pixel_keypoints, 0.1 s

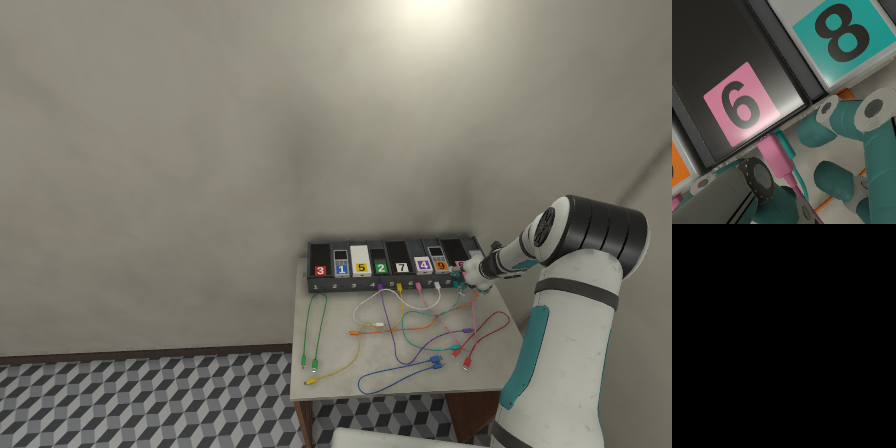R 432 178 1028, -4 32 95, 3 95 -32, 40, tips 0 28 99, 25 -8 139, 16 22 136, -17 23 136, -26 -9 139. Base. Camera 922, 0 -73 -69

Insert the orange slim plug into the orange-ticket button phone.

R646569491626559496631599487t500500501i521493506m512518506r487518506l479493506 B500500500
